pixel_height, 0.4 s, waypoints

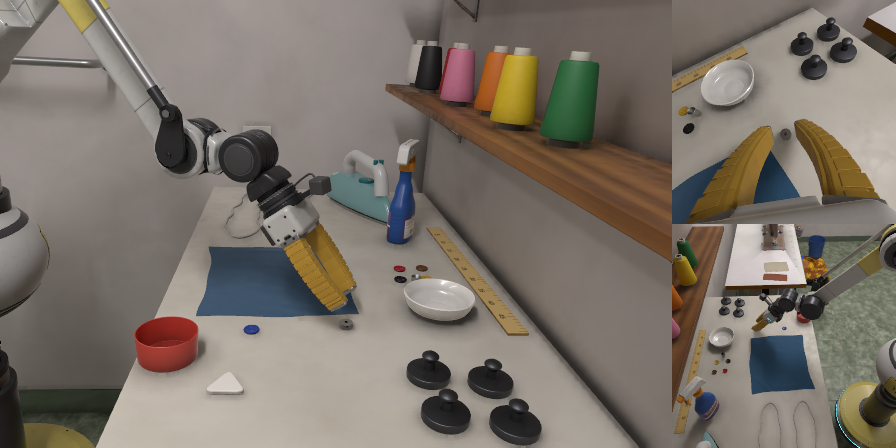R 33 385 770, 59 79 -17, -28 0 -96, 34. Camera 437, 2 33 94, 100 -6 0

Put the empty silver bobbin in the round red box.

R349324005500500500499
